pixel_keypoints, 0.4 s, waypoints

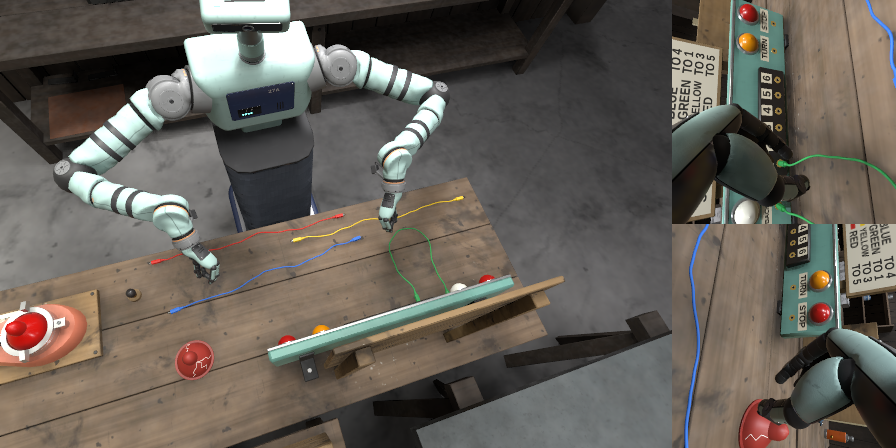R -346 142 995, -27 75 61, 89 43 -13, 12, tips 13 22 105, 13 56 105, 5 37 63. L 165 2 1100, 36 57 74, 44 -80 41, 12, tips 13 -23 104, 13 -57 105, 5 -37 62. Base. Camera 1128, 8 -42 -91

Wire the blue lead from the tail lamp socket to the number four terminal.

R368536503358577504371590502t500492500i500508500m500500500 L538465505552492508548509504t500508500i500493500m500500500 B500500500
